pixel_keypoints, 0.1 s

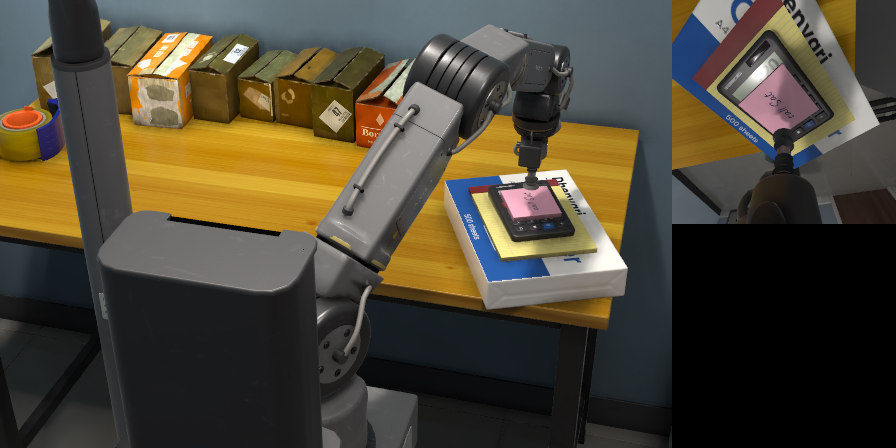R 298 -58 1712, 3 84 54, 95 15 -28, 40. Base. Camera 1001, -3 -84 -54

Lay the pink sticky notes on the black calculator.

R690316475665420476705428475 B500500500
